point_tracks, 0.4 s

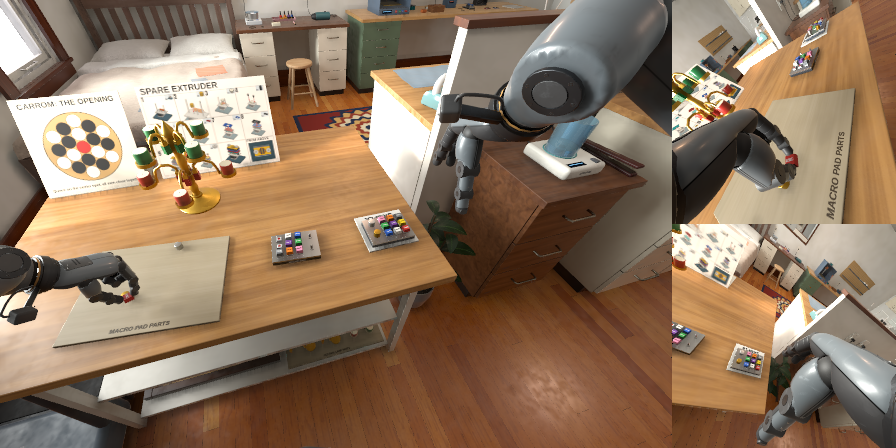R 183 -70 433, 0 70 72, 7 -72 69, 96, tips 17 -13 122, 29 106 123, 6 107 125, -18 107 121. L -460 150 602, 2 69 73, -57 61 -56, 4, tips 17 -31 123, 25 -59 125, 6 -44 72, -13 -40 64. Camera 1404, 0 -69 -72
0: (481.1, 100.8, 0.347)
1: (461.2, 203.0, 0.393)
2: (444.3, 157.9, 0.473)
3: (0.017, -0.013, 0.122)
4: (0.029, 0.106, 0.123)
5: (0.006, 0.107, 0.125)
6: (-0.018, 0.107, 0.121)
10: (86.6, 259.3, 0.515)
11: (118.5, 295.9, 0.595)
12: (129.2, 287.8, 0.608)
13: (0.017, -0.031, 0.123)
14: (0.025, -0.059, 0.125)
15: (0.006, -0.044, 0.072)
16: (-0.013, -0.040, 0.064)

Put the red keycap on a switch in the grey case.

0: (481.0, 100.6, 0.347)
1: (461.1, 202.8, 0.393)
2: (444.2, 157.7, 0.473)
10: (141.9, 234.8, 0.545)
11: (166.5, 272.3, 0.626)
12: (172.7, 265.1, 0.639)
13: (0.018, -0.034, 0.123)
14: (0.025, -0.056, 0.124)
